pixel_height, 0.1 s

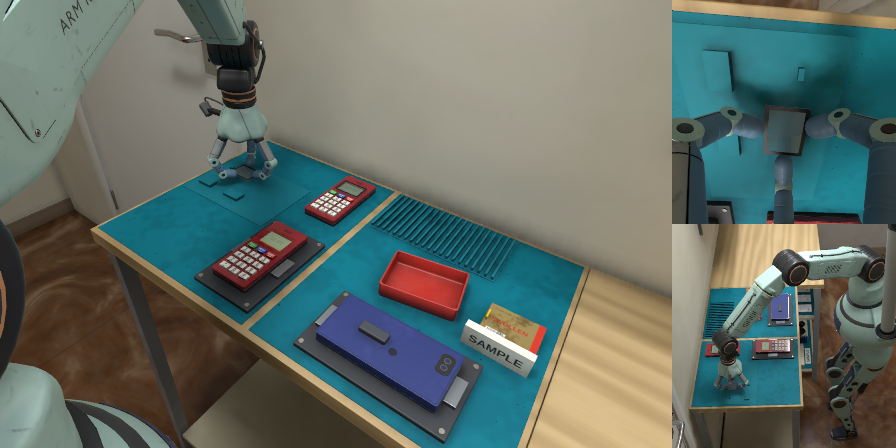R -161 454 745, 0 100 1, 88 0 48, 40, tips 0 -28 133, 25 16 133, -24 13 132. Base. Camera 471, 2 61 79, 100 -4 0

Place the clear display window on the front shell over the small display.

R247169039500500500485t500503499i497497499m501499499 B500500500
